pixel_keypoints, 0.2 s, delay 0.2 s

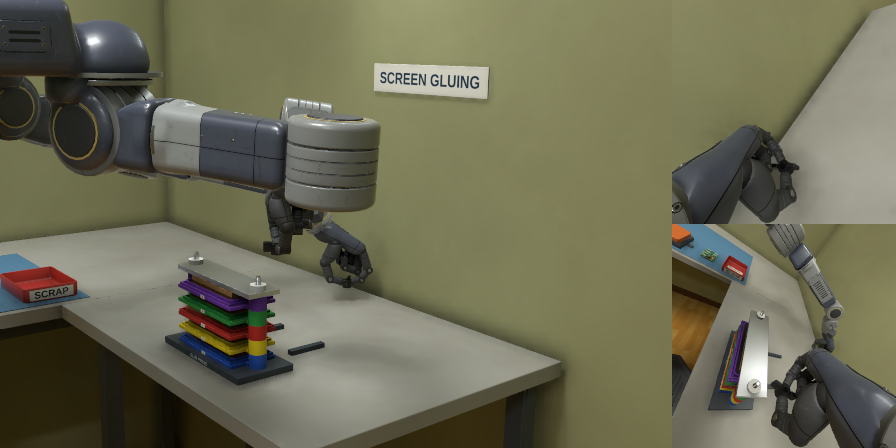R -84 47 1261, -2 98 21, -23 -21 95, 5, tips 18 33 106, 18 60 108, 6 45 63, -10 43 56, -22 42 51. L 21 127 1693, -2 98 20, -97 4 -25, 4, tips 18 -33 106, 19 -60 108, 7 -44 63, -10 -42 57, -21 -41 51. Base. Camera 500, 2 -98 -20

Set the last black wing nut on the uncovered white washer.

R441432501442550503440545499t501508496i502491495m500500500r500499501l500500500 L490488472484578473493577472t501492496i501509496m500500500r500498499l500499499 B500500500
